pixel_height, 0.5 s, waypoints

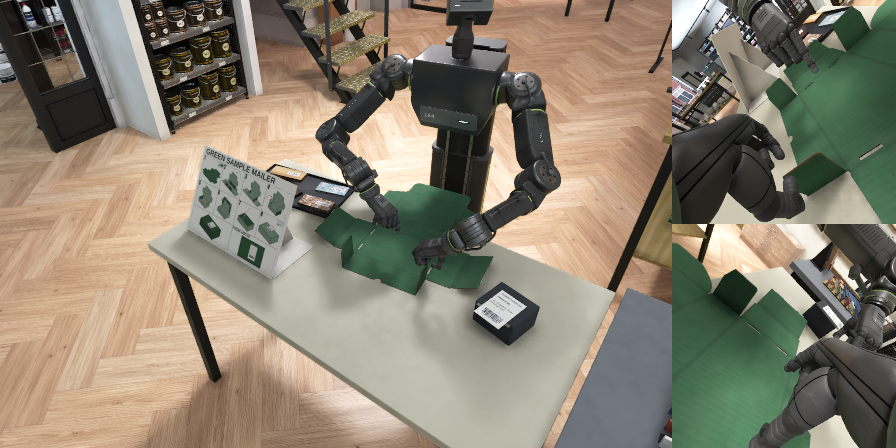R 114 927 1148, 1 100 -1, 80 -1 -59, 53, tips 13 -7 104, 13 82 106, 5 37 62, -8 34 55, -18 33 50. L 209 930 971, -10 99 1, 90 9 -43, 12, tips 14 -22 91, 14 -56 92, 5 -36 62, -8 -34 56, -18 -33 50. Base. Camera 1023, -3 62 78, 100 5 0

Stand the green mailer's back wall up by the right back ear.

R392245029502499500501t500500500i499503499m500500500r500500500l500500500 L419275058500500499491t500495500i500508499m500500501r500500499l501500500 B500500500
